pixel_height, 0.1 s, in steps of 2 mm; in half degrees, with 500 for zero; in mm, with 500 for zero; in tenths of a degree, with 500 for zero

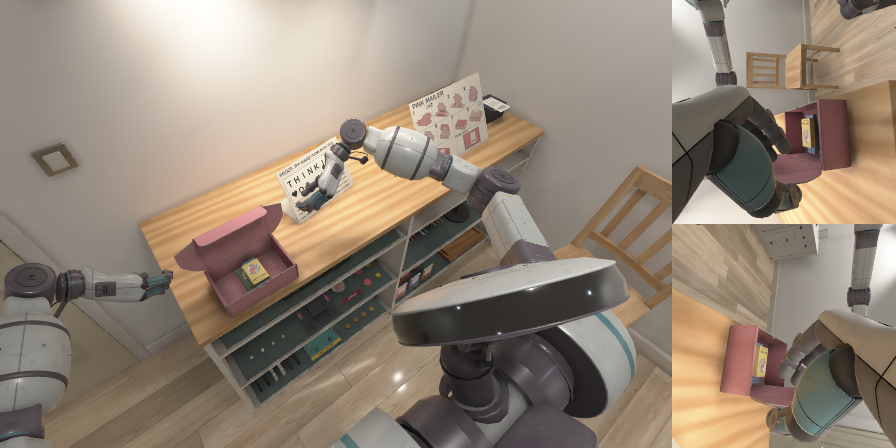R -108 795 802, -75 67 1, -2 -1 -100, 41, tips 21 27 153, 30 88 154, 6 88 154. L -490 784 501, 12 68 73, -99 1 15, 40, tips 21 -28 153, 29 -89 154, 6 -88 154. Base. Camera 1839, -1 75 66, 100 1 0

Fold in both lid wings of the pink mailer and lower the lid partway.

R306195524503494504499t500501500i500500500m500500500 L149275525507517502501t500500500i500500500m500500500 B500500500
